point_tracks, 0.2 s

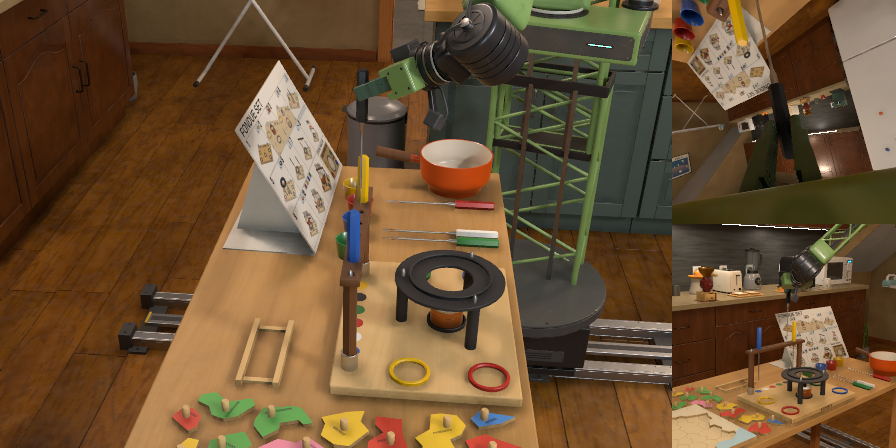R 39 -210 1347, -71 17 68, -58 39 -71, 17. Base. Camera 885, 0 -87 -49
0: (418.4, 69.4, 1.266)
1: (366.1, 88.2, 1.360)
2: (353.0, 94.9, 1.334)
base: (0.000, 0.000, 0.000)

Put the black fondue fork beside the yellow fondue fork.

0: (418.0, 74.2, 1.271)
1: (363.1, 94.1, 1.360)
2: (355.9, 97.7, 1.345)
